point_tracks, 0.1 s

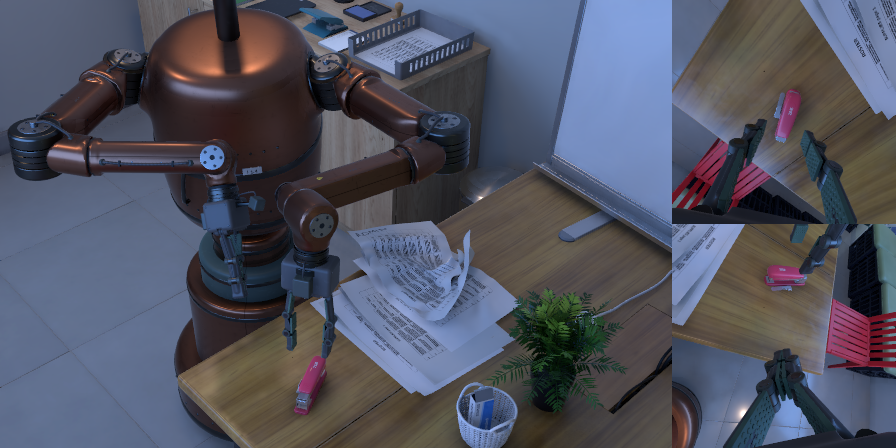R -195 131 1807, 16 99 5, -29 9 -95, 0. L -51 222 1684, -3 89 46, 95 17 -27, 56. Camera 1296, -2 -80 -59
0: (228.6, 229.4, 1.801)
1: (240.3, 287.1, 1.816)
2: (236.4, 288.7, 1.797)
10: (309.3, 286.6, 1.628)
11: (327.2, 345.2, 1.674)
12: (289.2, 336.7, 1.694)

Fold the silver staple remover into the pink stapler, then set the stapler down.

0: (228.5, 229.5, 1.801)
1: (240.2, 287.2, 1.816)
2: (236.3, 288.8, 1.797)
10: (309.9, 281.3, 1.630)
11: (327.7, 339.6, 1.677)
12: (289.7, 331.1, 1.697)
